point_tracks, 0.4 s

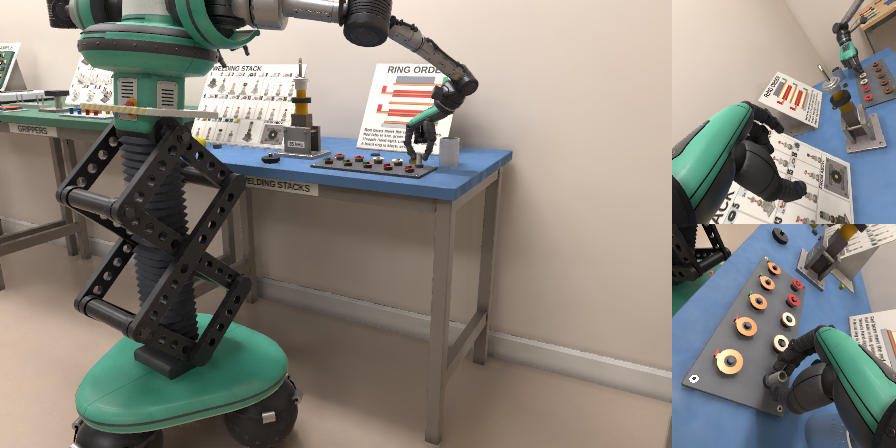R 222 -182 1442, 1 95 30, -80 -17 58, 15, tips 15 31 124, 23 61 125, 6 62 125, -10 40 66, -21 39 59. L -322 -530 1739, 43 88 21, -89 38 24, 47, tips 15 -4 125, 15 -90 125, 7 -43 74, -10 -40 66, -22 -39 60. Base. Camera 1049, -1 -95 -30
0: (420.5, 108.2, 1.407)
1: (424.7, 155.0, 1.432)
2: (412.9, 153.7, 1.453)
3: (0.015, 0.031, 0.124)
4: (0.023, 0.061, 0.125)
5: (0.006, 0.062, 0.125)
6: (-0.010, 0.040, 0.066)
7: (-0.021, 0.039, 0.059)
10: (216.2, 20.8, 1.714)
11: (225.0, 61.5, 1.747)
12: (243.0, 52.0, 1.731)
13: (0.015, -0.004, 0.125)
14: (0.015, -0.090, 0.125)
15: (0.007, -0.043, 0.074)
16: (-0.010, -0.040, 0.066)
17: (-0.022, -0.039, 0.060)
base: (0.000, 0.000, 0.000)

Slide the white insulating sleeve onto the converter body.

0: (420.3, 108.2, 1.406)
1: (422.8, 154.8, 1.435)
2: (414.7, 153.9, 1.449)
3: (0.015, 0.035, 0.124)
4: (0.023, 0.053, 0.126)
5: (0.006, 0.054, 0.125)
6: (-0.010, 0.040, 0.067)
10: (216.1, 20.8, 1.714)
11: (224.9, 61.6, 1.747)
12: (243.0, 52.0, 1.731)
13: (0.015, -0.004, 0.124)
17: (-0.021, -0.039, 0.059)
